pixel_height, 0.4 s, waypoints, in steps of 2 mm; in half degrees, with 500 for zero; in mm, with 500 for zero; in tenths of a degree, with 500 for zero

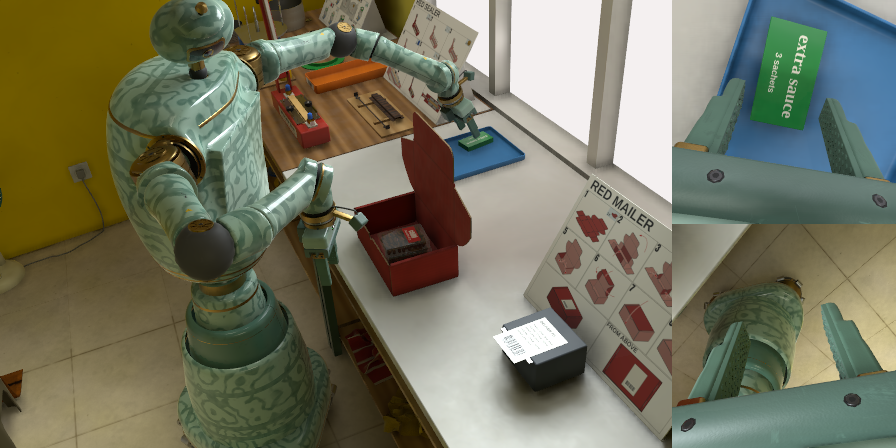R -126 889 1093, 2 100 0, -21 0 -98, 56. L 258 1005 1807, 36 92 18, 48 -1 -88, 59. Base. Camera 1845, -7 58 81, 99 13 0

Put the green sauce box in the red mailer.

R328268478 L472138400501502500500 B500500500
